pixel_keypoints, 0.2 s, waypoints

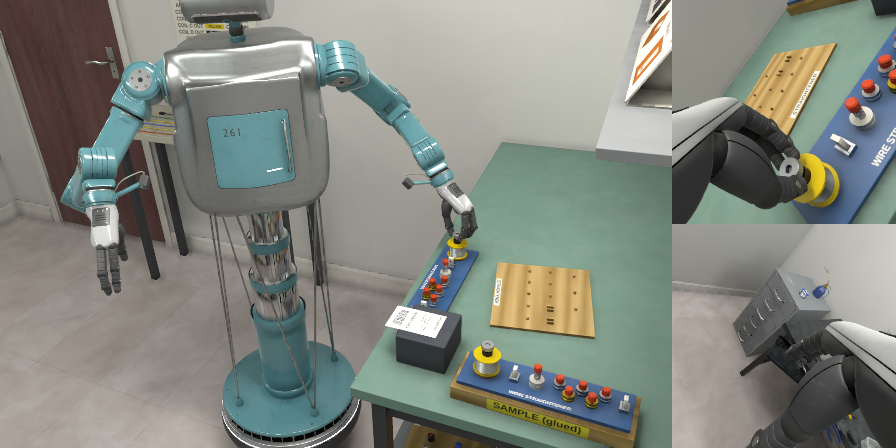R -442 96 1306, 7 87 49, 11 49 -87, 96, tips 15 -12 123, 21 106 124, 4 106 125. L 317 25 1677, 8 86 50, -71 -30 63, 16, tips 16 -31 124, 24 -62 126, 6 -62 125. Base. Camera 1778, -7 -87 -49

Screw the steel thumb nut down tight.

R269493500 L620451500618509499622515502t501486496i498508497m500505498 B500500500
